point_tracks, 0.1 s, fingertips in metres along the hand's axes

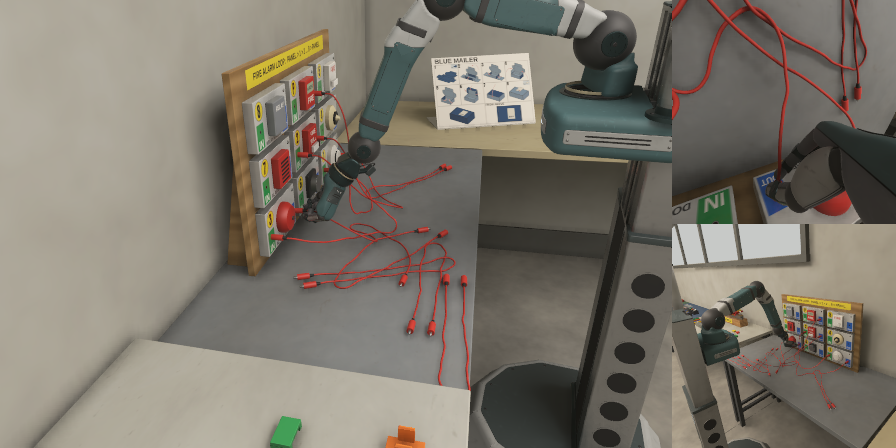R -75 -34 1326, -66 15 73, -13 94 -31, 0, tips 16 35 124, 16 57 125, 6 44 68. Base. Camera 1442, -4 -89 -45
0: (336.8, 201.0, 1.238)
1: (306.0, 206.1, 1.329)
2: (304.9, 213.4, 1.323)
3 thumb: (0.016, 0.035, 0.124)
4 index: (0.016, 0.057, 0.125)
5 middle: (0.006, 0.044, 0.068)
base: (0.000, 0.000, 0.000)

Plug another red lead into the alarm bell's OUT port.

0: (336.7, 201.1, 1.238)
1: (306.2, 204.5, 1.331)
2: (304.5, 215.2, 1.322)
3 thumb: (0.016, 0.028, 0.124)
4 index: (0.016, 0.065, 0.125)
5 middle: (0.006, 0.044, 0.070)
